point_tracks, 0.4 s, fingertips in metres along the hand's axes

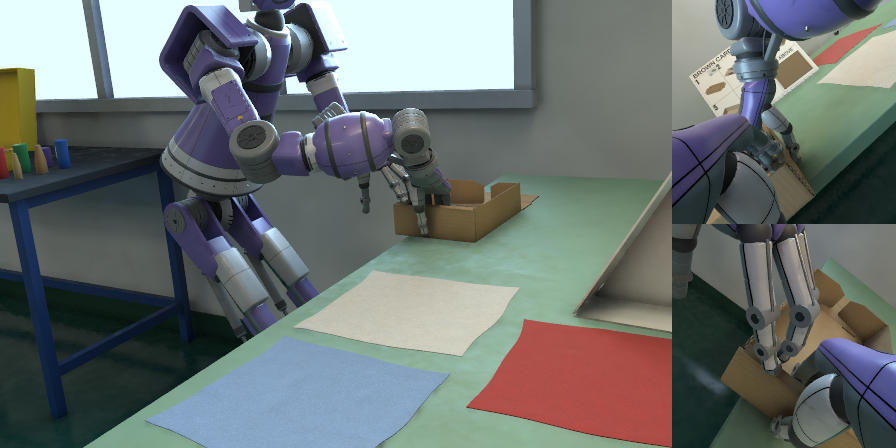R 179 12 1454, 1 99 16, 51 -14 85, 6, tips 15 43 123, 21 62 123, 4 64 124, -13 62 121. L 103 -42 1516, 26 96 6, -67 13 73, 96, tips 15 12 123, 23 -108 123, 4 -106 125, -13 -107 121. Base. Camera 1228, -8 -96 -27
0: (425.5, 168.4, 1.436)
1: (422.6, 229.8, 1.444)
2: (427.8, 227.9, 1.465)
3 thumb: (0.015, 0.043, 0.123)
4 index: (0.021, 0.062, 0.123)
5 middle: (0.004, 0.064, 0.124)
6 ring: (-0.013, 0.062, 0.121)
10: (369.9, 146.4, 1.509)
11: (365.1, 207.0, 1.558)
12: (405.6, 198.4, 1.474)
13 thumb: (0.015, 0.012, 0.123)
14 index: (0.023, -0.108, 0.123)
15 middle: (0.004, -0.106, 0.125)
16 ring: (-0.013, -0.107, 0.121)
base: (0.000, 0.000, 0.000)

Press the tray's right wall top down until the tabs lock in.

0: (425.6, 173.9, 1.439)
1: (422.4, 234.9, 1.448)
2: (426.5, 233.5, 1.465)
3 thumb: (0.017, 0.054, 0.119)
4 index: (0.021, 0.059, 0.123)
6 ring: (-0.013, 0.061, 0.121)
10: (373.7, 154.8, 1.512)
11: (367.4, 213.4, 1.565)
12: (406.5, 208.8, 1.486)
13 thumb: (0.015, 0.013, 0.123)
14 index: (0.019, -0.085, 0.129)
16 ring: (-0.013, -0.108, 0.121)
